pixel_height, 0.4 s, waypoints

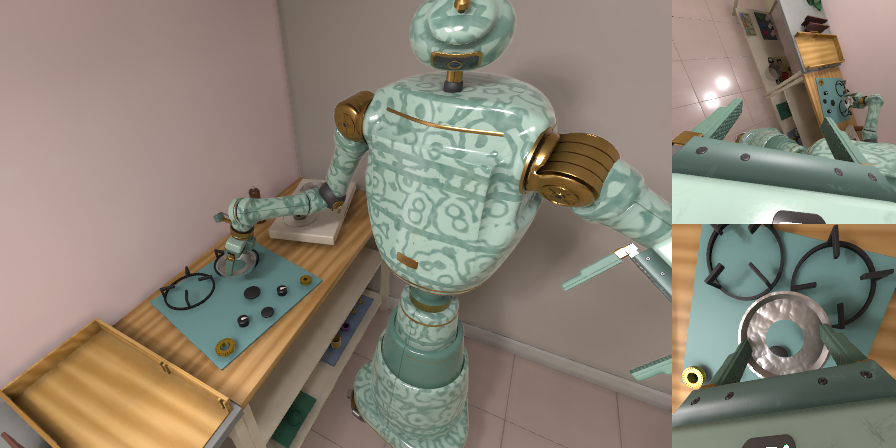R -361 723 829, -34 94 6, 20 1 98, 96. L 323 379 280, -74 67 -1, -39 -41 82, 110. Base. Camera 842, -3 58 81, 100 6 0

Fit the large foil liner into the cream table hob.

R255242118501527499501 L604324463 B500500500
